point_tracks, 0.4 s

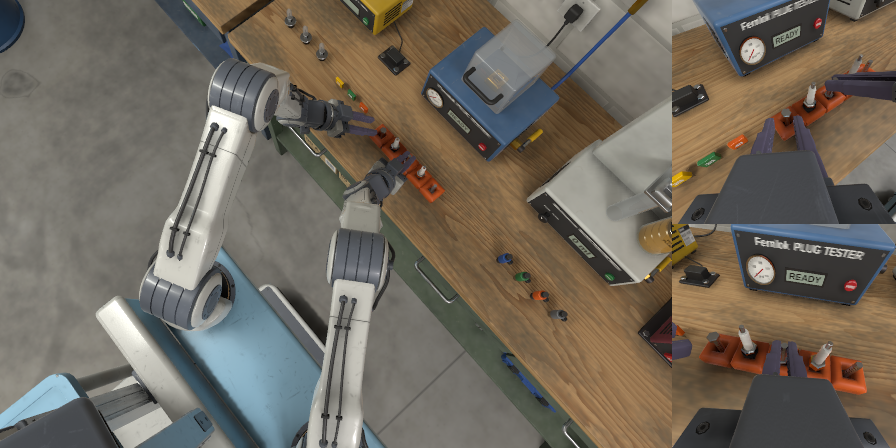R 186 -170 1111, 54 -48 69, 74 66 -12, 8. L 88 -250 1106, 76 0 65, 18 96 -21, 25. Camera 1983, 1 -22 -98
0: (386.2, 175.7, 1.028)
1: (403.4, 153.4, 1.113)
2: (411.6, 160.4, 1.109)
10: (333.9, 117.6, 1.028)
11: (371.2, 133.2, 1.101)
12: (367.7, 117.2, 1.111)

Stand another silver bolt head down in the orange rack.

0: (385.8, 174.0, 1.037)
1: (403.9, 154.1, 1.124)
2: (409.8, 159.0, 1.121)
